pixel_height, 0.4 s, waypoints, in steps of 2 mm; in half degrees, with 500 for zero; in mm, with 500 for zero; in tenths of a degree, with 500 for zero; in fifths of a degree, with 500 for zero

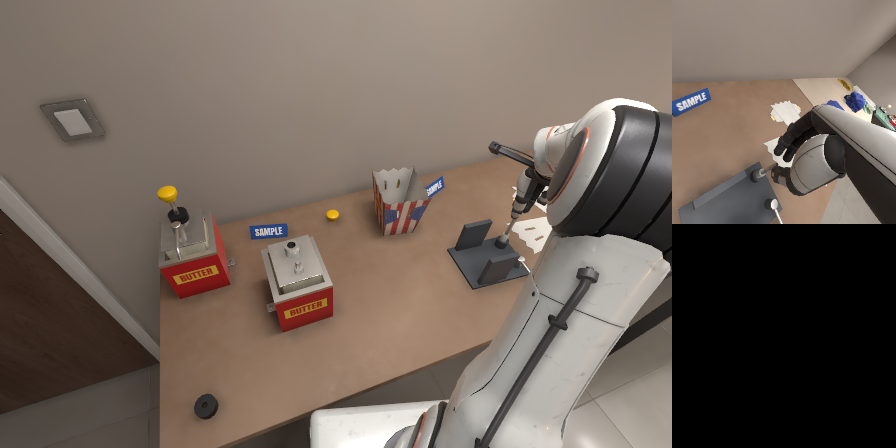R 480 604 619, -1 100 0, 67 1 75, 17, tips 21 47 176, 34 86 178, 9 86 178, -14 57 94, -31 55 85. Base. Head -4 47. Camera 1565, 0 73 68, 100 0 0

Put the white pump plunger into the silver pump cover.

R518210475500500500496t500503499i500499500m500498499r500500499l501501499 B500500500
